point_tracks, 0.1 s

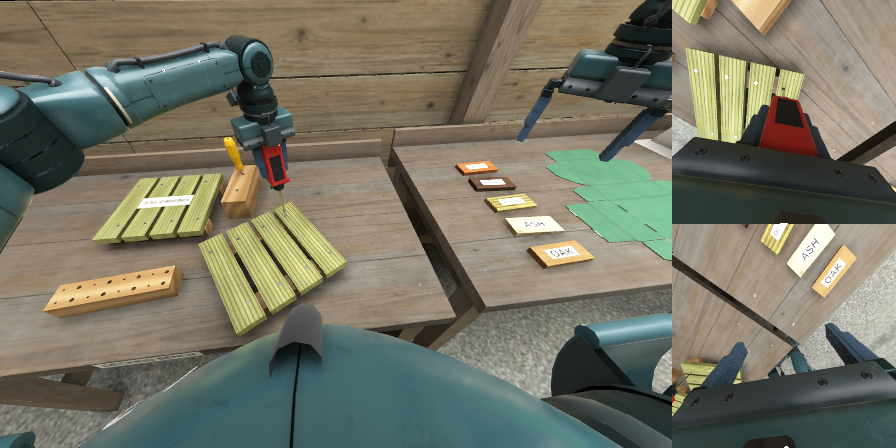R 392 -140 384, -1 67 74, 84 40 -36, 110. L -145 -131 524, -1 66 75, 81 -44 39, 42. Base. Camera 504, 0 -68 -73
0: (632.6, 55.6, 0.296)
1: (520.2, 131.6, 0.408)
2: (611.9, 152.3, 0.361)
10: (260.6, 114.9, 0.434)
11: (284.7, 162.8, 0.536)
12: (260.5, 171.8, 0.512)
base: (0.000, 0.000, 0.000)

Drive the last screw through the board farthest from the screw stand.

0: (629.5, 56.1, 0.298)
1: (518.8, 131.6, 0.410)
2: (609.9, 152.0, 0.364)
10: (262.7, 123.9, 0.448)
11: (283.9, 170.0, 0.548)
12: (264.0, 177.3, 0.528)
